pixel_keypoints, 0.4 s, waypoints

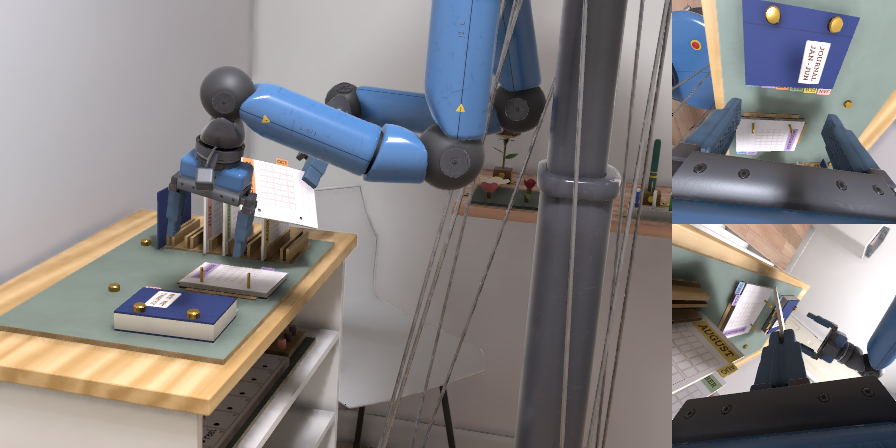R -47 -74 1682, -28 68 -68, 60 -43 -68, 4. L -189 18 1438, -18 88 44, -94 -29 18, 94. Base. Camera 1412, 4 -96 -27

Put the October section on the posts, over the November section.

R494423480459475473462463475 B500500500
